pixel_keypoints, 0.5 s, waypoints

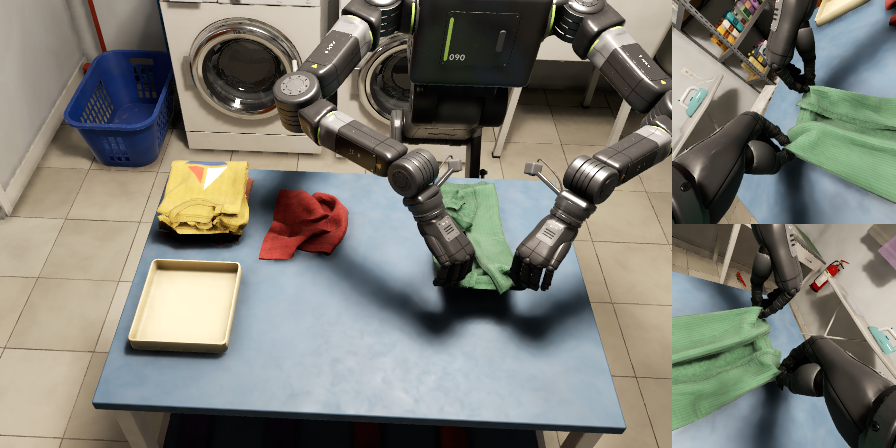R 216 96 1195, -1 72 69, 68 52 -52, 0, tips 16 48 124, 18 60 125, 3 50 127, -12 48 121, -27 49 110. L 360 102 1193, -2 72 69, 73 -46 50, 0, tips 17 -44 124, 22 -59 127, 3 -46 124, -13 -47 122, -28 -49 109. Base. Camera 1034, 2 -69 -73

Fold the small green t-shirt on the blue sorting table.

R621447507609522496617530495t506543472i502476489m502485491r500500500l500500500 L703454507692529496686536495t505457471i496530485m503509495r500500500l500500500 B500500500
